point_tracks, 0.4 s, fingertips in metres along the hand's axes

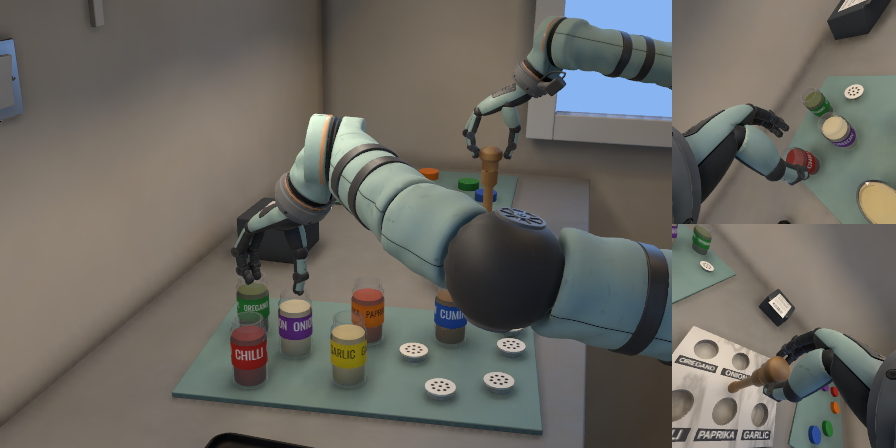R 256 -119 1288, 2 93 36, -94 -11 32, 37, tips 12 15 104, 20 65 106, 5 64 106. L -74 67 955, 1 94 35, 84 18 -51, 55, tips 12 -5 104, 20 -73 106, 5 -73 105. Base. Camera 530, -1 -94 -35
0: (495.3, 76.9, 1.245)
1: (508.9, 151.6, 1.279)
2: (473.8, 148.9, 1.297)
3 thumb: (0.012, 0.015, 0.104)
4 index: (0.020, 0.065, 0.106)
5 middle: (0.005, 0.064, 0.106)
10: (270.5, 183.9, 0.913)
11: (299.3, 285.3, 0.936)
12: (249.4, 271.6, 0.974)
13 thumb: (0.012, -0.005, 0.104)
14 index: (0.020, -0.073, 0.106)
15 middle: (0.005, -0.073, 0.105)
base: (0.000, 0.000, 0.000)

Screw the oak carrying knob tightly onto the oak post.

0: (495.1, 76.8, 1.247)
1: (503.5, 147.8, 1.303)
2: (477.1, 152.8, 1.275)
4 index: (0.020, 0.064, 0.106)
5 middle: (0.006, 0.064, 0.106)
10: (270.4, 183.9, 0.913)
11: (299.1, 285.2, 0.936)
12: (249.5, 271.7, 0.974)
14 index: (0.020, -0.073, 0.105)
15 middle: (0.005, -0.074, 0.105)
